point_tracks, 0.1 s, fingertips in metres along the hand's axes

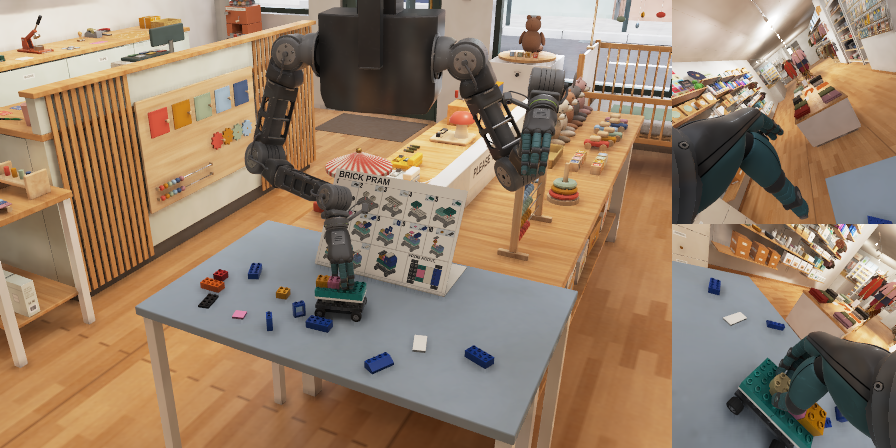R 28 150 1718, 7 91 42, 3 42 -91, 25, tips 15 26 124, 24 65 126, 6 66 125, -10 43 56. L 410 -115 1390, -9 99 10, 29 -7 95, 96, tips 15 12 123, 21 -106 124, 4 -106 125, -13 -107 122. Base. Camera 959, -2 -91 -42
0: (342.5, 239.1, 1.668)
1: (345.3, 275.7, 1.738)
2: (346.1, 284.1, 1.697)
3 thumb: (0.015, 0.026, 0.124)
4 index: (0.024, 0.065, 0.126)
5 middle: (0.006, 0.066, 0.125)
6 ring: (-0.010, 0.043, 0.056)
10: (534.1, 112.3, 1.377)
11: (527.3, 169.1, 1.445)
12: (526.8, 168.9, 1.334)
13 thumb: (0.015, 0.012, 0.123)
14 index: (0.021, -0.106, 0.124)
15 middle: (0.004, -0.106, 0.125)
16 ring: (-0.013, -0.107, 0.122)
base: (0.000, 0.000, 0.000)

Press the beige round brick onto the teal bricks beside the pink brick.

0: (342.5, 239.5, 1.668)
1: (345.3, 275.6, 1.740)
2: (346.2, 284.9, 1.696)
3 thumb: (0.014, 0.023, 0.124)
4 index: (0.023, 0.069, 0.126)
5 middle: (0.006, 0.070, 0.125)
6 ring: (-0.010, 0.043, 0.055)
10: (534.1, 112.2, 1.377)
11: (527.3, 169.1, 1.445)
12: (526.9, 168.8, 1.335)
